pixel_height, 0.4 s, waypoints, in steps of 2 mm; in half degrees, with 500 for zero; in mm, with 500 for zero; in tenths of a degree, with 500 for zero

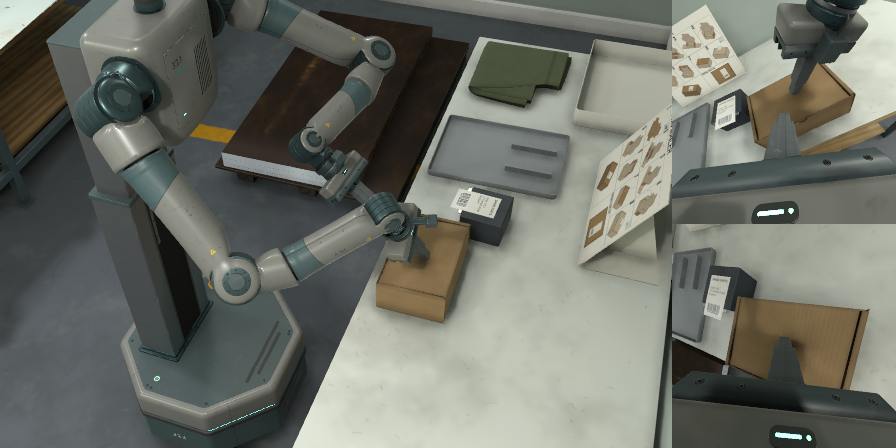R 156 1389 1277, 38 86 33, -24 43 -87, 0. L 72 1338 1360, 72 62 -31, -54 22 -81, 0. Base. Camera 2290, -3 71 71, 100 4 0

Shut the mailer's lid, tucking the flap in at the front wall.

R424245470500500501500 L404180476552532455500 B500500500
